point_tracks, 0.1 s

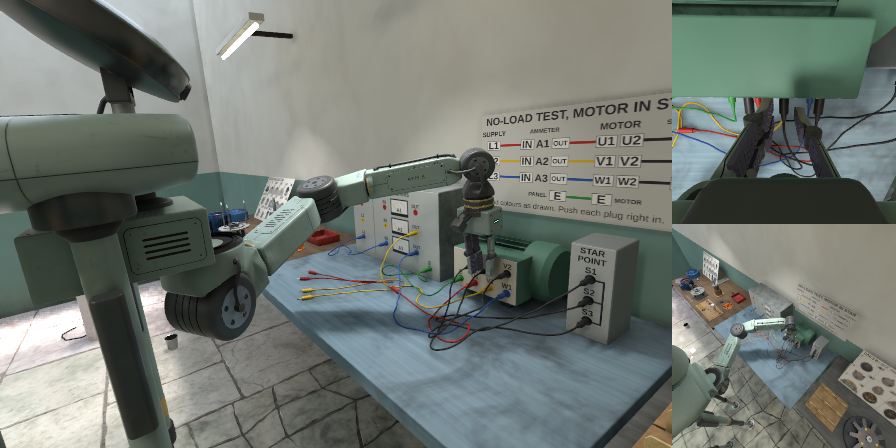R 350 102 840, 17 95 27, 53 15 -84, 26. Base. Camera 437, -8 -97 -23
0: (478.6, 217.7, 0.807)
1: (473.1, 263.1, 0.859)
2: (490.0, 268.0, 0.820)
base: (0.000, 0.000, 0.000)

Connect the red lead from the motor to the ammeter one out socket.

0: (474.4, 211.4, 0.798)
1: (469.0, 257.7, 0.850)
2: (486.1, 262.3, 0.812)
